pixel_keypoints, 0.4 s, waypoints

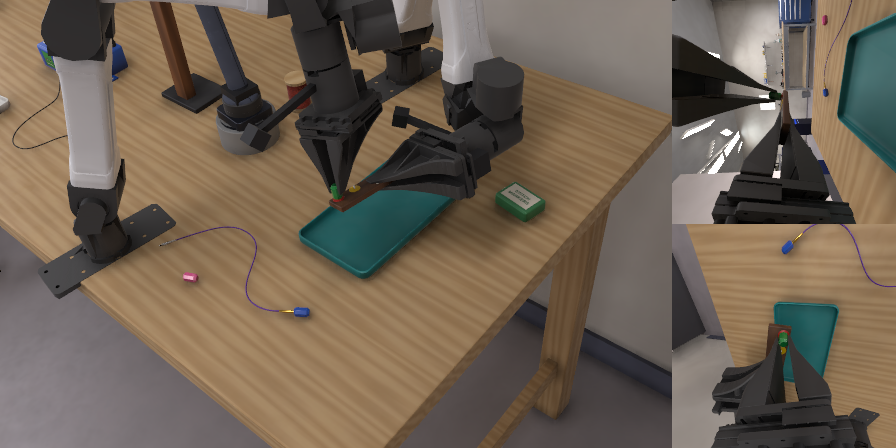R 0 -50 921, 25 81 53, -80 -13 58, 12. L 52 -55 950, -80 48 -36, 25 81 53, 7. Camera 1533, -10 -72 -69

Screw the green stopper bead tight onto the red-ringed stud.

R473309501507440502491436500 L608374500541444499537425503
